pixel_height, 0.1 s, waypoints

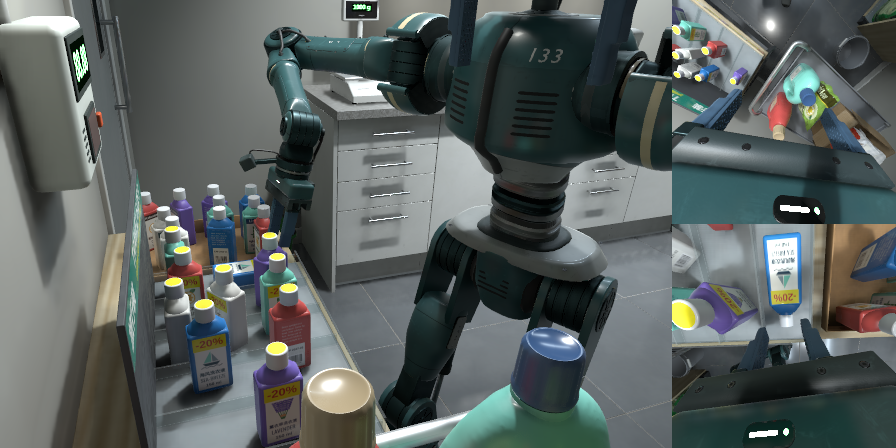R -103 434 876, -21 97 -10, -47 -1 88, 46. L 151 50 422, 0 100 0, 67 0 -74, 110. Base. Camera 529, 1 42 91, 100 -1 0

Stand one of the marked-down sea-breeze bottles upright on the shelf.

R277241078499519501500 L524056480 B500500500
